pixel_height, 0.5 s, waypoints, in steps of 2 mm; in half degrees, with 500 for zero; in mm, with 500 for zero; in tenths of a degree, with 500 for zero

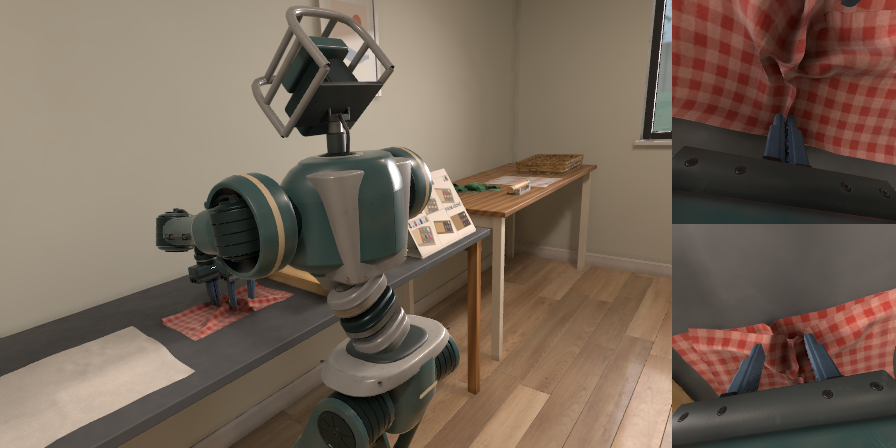R -304 490 1149, -8 100 6, -65 -1 -76, 51. L -404 522 1220, 7 100 -6, -66 0 -75, 2. Base. Camera 1336, -2 25 97, 100 8 0

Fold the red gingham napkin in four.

R243299421499500497500 L215300406500500501499 B500500500
